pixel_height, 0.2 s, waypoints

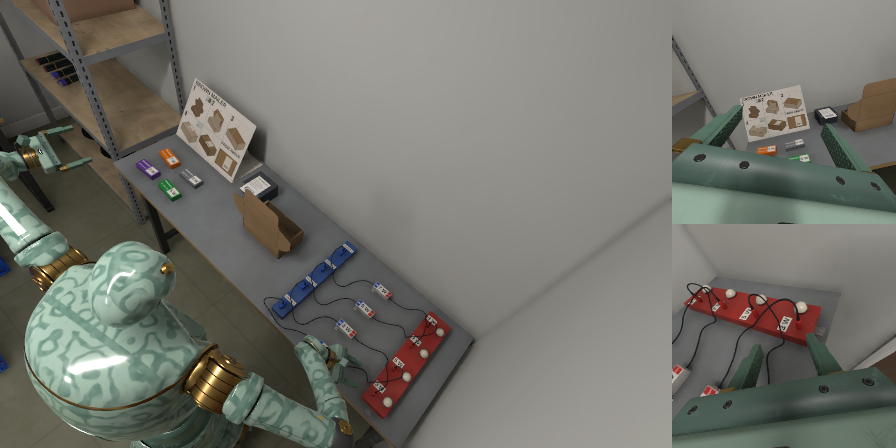R 286 1283 348, 81 56 -14, -17 -1 -99, 60. L -686 990 953, 73 7 68, 60 41 -69, 110. Base. Camera 1394, 14 80 59, 99 -17 0

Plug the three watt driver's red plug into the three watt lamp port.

done
